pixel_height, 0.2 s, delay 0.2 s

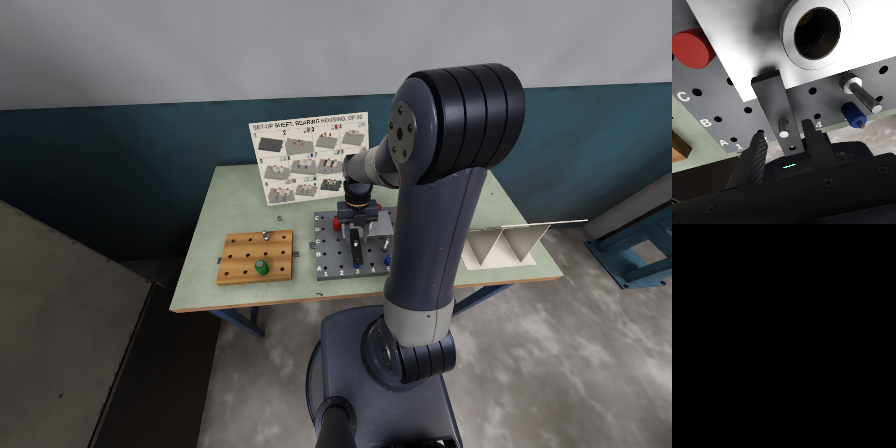R 63 585 358, 3 95 -32, 100 0 8, 42. Base. Head -5 55. Camera 695, 0 82 57, 100 0 0

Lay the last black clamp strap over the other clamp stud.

R358222189500500500500 B500500500
